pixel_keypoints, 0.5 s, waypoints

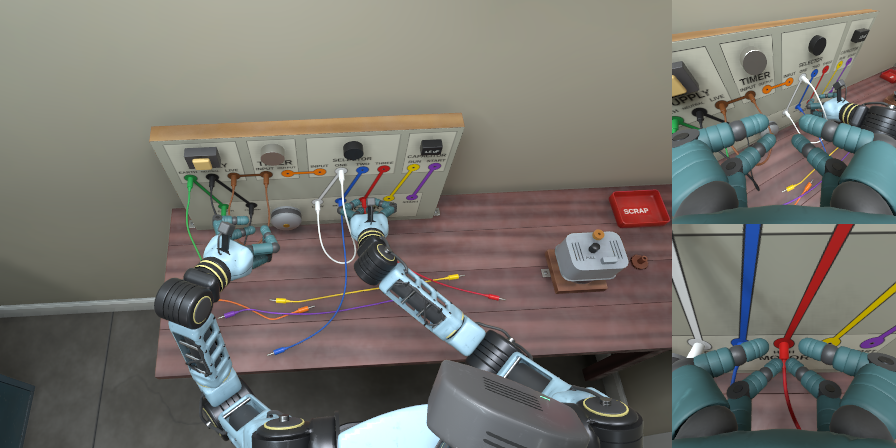R 69 -45 1216, -5 -57 82, 100 -5 2, 25, tips 19 -21 109, 19 21 110, -19 9 131, -19 -9 130. L -145 8 960, 41 -52 75, 89 40 -21, 25, tips 19 20 109, 19 -21 109, -19 -17 131, -19 17 131. Base. Camera 1996, 0 -46 -89

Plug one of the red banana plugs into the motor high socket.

R533515500517472499538469500t500500500i500500500m500509499r500491499 L386560500431511500413498499t500499499i500500500m500499500r500500499 B500500500
